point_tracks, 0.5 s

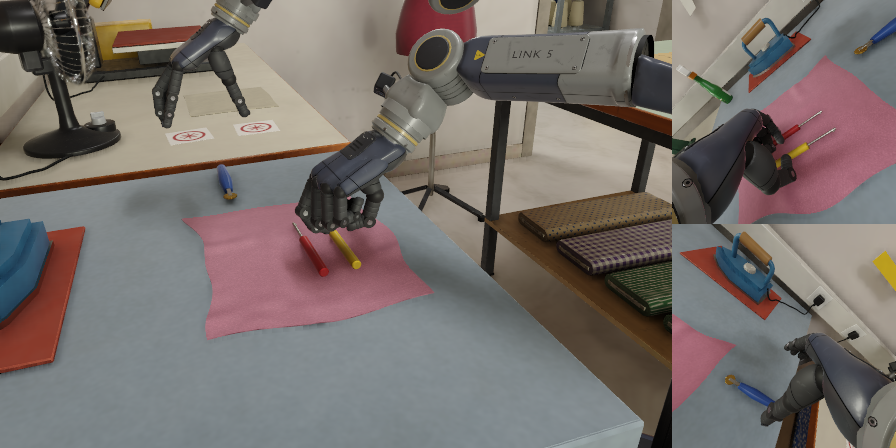R -200 -168 838, 4 89 45, -95 18 -27, 96, tips 15 -12 123, 21 106 124, 4 106 125, -13 107 122, -28 104 102. L 4 14 693, -4 91 42, 94 -10 32, 9, tips 18 -30 106, 18 -64 108, 7 -43 74, -10 -40 66, -21 -39 59. Camera 346, -4 -89 -45
0: (192.1, 31.1, 0.784)
1: (242.1, 108.8, 0.854)
2: (165.4, 118.3, 0.823)
3: (0.015, -0.012, 0.123)
4: (0.021, 0.106, 0.124)
5: (0.004, 0.106, 0.125)
6: (-0.013, 0.107, 0.122)
7: (-0.028, 0.104, 0.102)
10: (342.5, 142.2, 0.643)
11: (348.4, 232.7, 0.698)
12: (327.0, 235.2, 0.689)
13: (0.018, -0.030, 0.106)
14: (0.018, -0.064, 0.108)
15: (0.007, -0.043, 0.074)
16: (-0.010, -0.040, 0.066)
17: (-0.021, -0.039, 0.059)

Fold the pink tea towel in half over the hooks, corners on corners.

0: (192.0, 31.2, 0.784)
1: (242.0, 108.9, 0.854)
2: (165.4, 118.4, 0.823)
10: (332.2, 123.5, 0.612)
11: (342.3, 219.0, 0.668)
12: (319.8, 222.0, 0.660)
13: (0.018, -0.029, 0.106)
14: (0.017, -0.064, 0.108)
17: (-0.021, -0.039, 0.058)
